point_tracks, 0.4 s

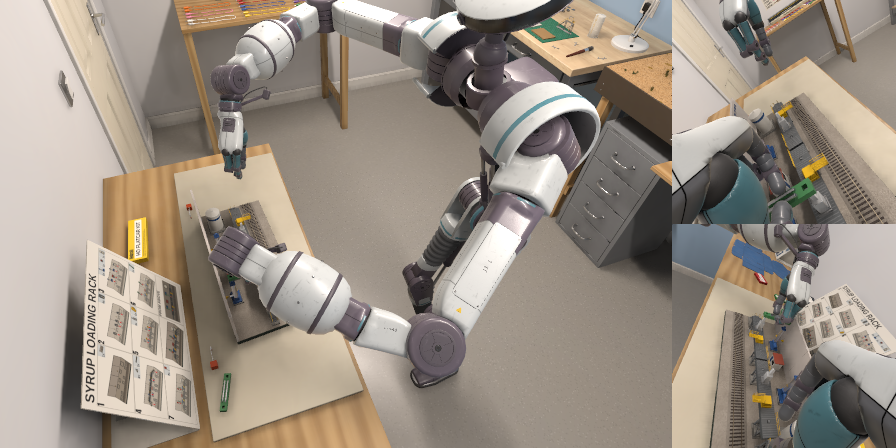R -285 -164 1343, 0 68 74, -11 73 -67, 10, tips 22 36 153, 23 80 155, 8 55 92. L -232 124 1173, 2 68 74, 41 67 -62, 2, tips 25 -42 133, 27 -73 135, 8 -55 79. Base. Camera 1958, -1 -68 -74
0: (232.1, 134.6, 1.255)
1: (240.3, 164.5, 1.353)
2: (237.7, 171.1, 1.333)
3: (0.022, 0.036, 0.153)
4: (0.023, 0.080, 0.155)
5: (0.008, 0.055, 0.092)
10: (237.0, 240.9, 1.085)
11: (246.5, 273.9, 1.167)
12: (244.1, 267.8, 1.180)
13: (0.025, -0.042, 0.133)
14: (0.027, -0.073, 0.135)
15: (0.008, -0.055, 0.079)
base: (0.000, 0.000, 0.000)

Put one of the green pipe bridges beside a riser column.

10: (237.5, 243.1, 1.091)
11: (246.9, 275.6, 1.173)
12: (244.7, 269.9, 1.186)
13: (0.025, -0.048, 0.131)
14: (0.027, -0.068, 0.133)
15: (0.009, -0.055, 0.079)
